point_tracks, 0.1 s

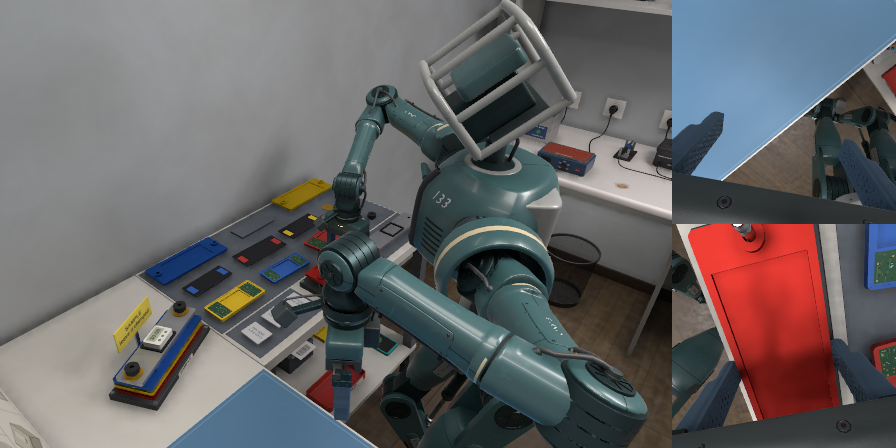R 26 86 1359, -2 85 53, -78 -34 53, 86. L 13 222 751, -2 84 54, 8 -53 84, 110. Base. Camera 849, 2 -84 -54
0: (346.1, 216.7, 1.295)
1: (361.1, 263.7, 1.331)
2: (329.3, 248.5, 1.387)
10: (345.9, 313.9, 0.687)
11: (346.4, 343.3, 0.806)
12: (340.6, 413.9, 0.697)
base: (0.000, 0.000, 0.000)

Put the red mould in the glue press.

0: (346.2, 221.7, 1.304)
1: (359.5, 267.8, 1.341)
2: (330.4, 253.5, 1.393)
10: (346.1, 313.9, 0.687)
11: (346.5, 343.3, 0.806)
12: (340.8, 413.9, 0.696)
